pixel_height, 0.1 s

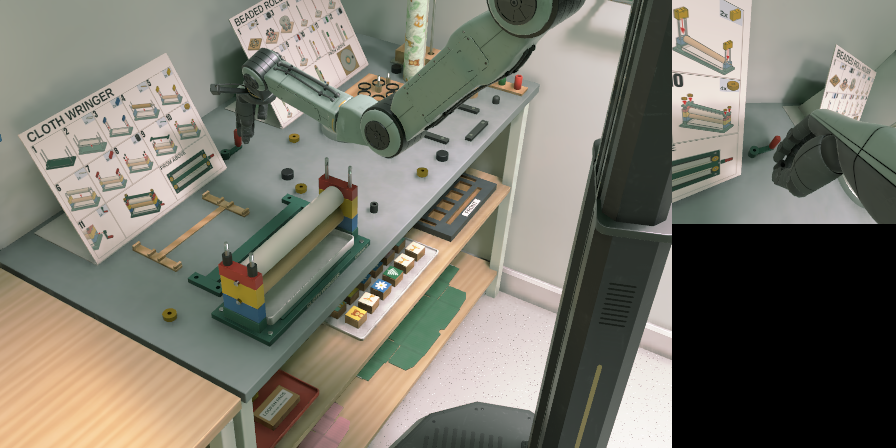R -213 1028 1659, -12 99 -1, -12 0 99, 8, tips 20 42 148, 31 69 150, 8 69 149, -13 51 68. Base. Camera 1119, 0 62 79, 100 0 0

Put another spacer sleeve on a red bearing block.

R244126125500484499492t501509497i499495499m500497499r500501500 B500500500
